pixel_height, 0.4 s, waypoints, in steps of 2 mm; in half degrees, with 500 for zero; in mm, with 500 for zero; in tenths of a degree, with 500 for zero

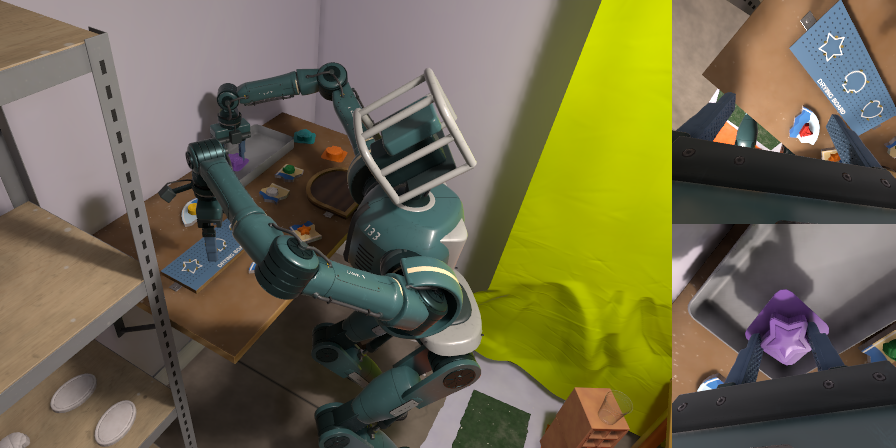R -261 866 1331, -1 100 0, 84 0 55, 52. L -212 744 826, 0 100 0, -9 0 100, 110. Base. Camera 1765, 5 64 77, 100 -7 0

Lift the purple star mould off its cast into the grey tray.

R231167431500503500510 L214236511500500500500
